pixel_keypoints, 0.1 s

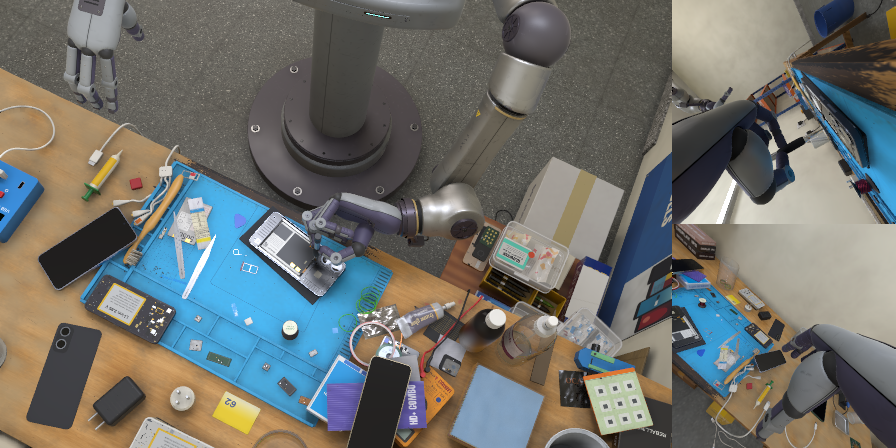R -315 -230 1018, -6 37 93, -28 89 -37, 106, tips 16 -12 136, 28 115 137, 5 116 138, -18 116 134. L -40 46 1119, -72 65 -23, 69 71 -15, 0, tips 18 -40 113, 24 -60 114, 5 -32 78, -11 -28 71. Camera 1154, 7 -37 -93

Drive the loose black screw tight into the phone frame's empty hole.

R266187500 L514454506483549502470537501t500491492i499508496m500500501r500500500
